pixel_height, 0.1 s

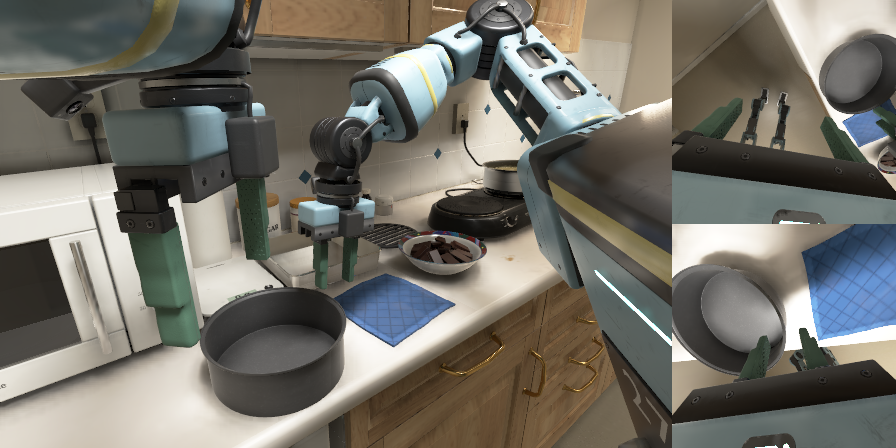R -14 266 513, -8 99 -7, 80 11 59, 42. L -87 122 241, 0 100 0, 18 0 98, 110. Camera 382, -1 33 94, 100 4 0

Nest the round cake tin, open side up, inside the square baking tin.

R333281108499503501500 L225276260
